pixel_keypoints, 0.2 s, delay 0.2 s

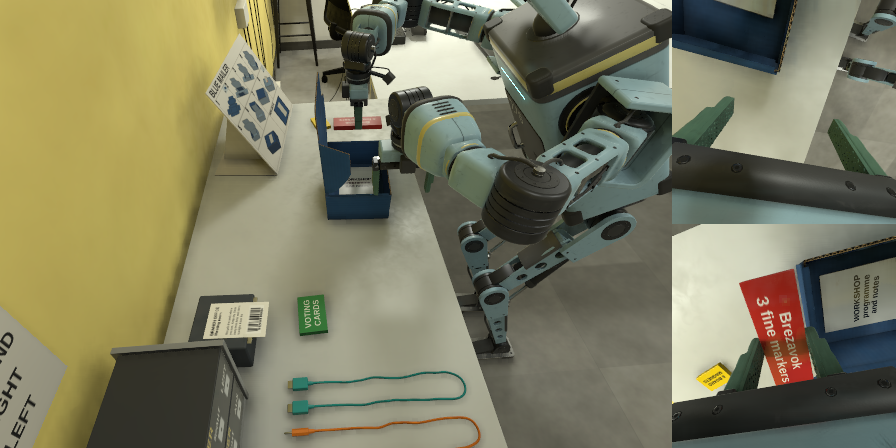R 64 -304 1154, 4 71 70, 0 70 -71, 48. L 153 -85 922, 3 69 73, 100 -5 0, 109. Base. Camera 1527, -3 -71 -70

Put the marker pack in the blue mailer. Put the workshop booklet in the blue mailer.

R518309451517361452518378457 L557428432583493432525499429 B500500500
